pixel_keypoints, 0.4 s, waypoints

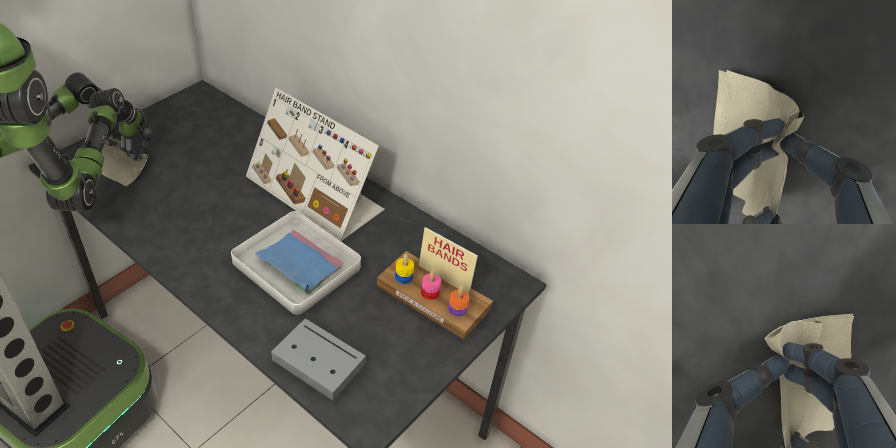R -629 -223 2240, -3 75 66, -59 52 -62, 0, tips 0 -5 142, 12 7 145, -12 6 144. L -726 -274 2295, -2 76 65, 58 -52 63, 0, tips 0 4 142, 12 -8 145, -12 -9 145. Base. Camera 2214, 0 -73 -69

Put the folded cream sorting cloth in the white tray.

R287314453296363455292368455t500511495i500490496m500491496 L260294454270343455265347455t500490495i500510496m500510496 B500500500
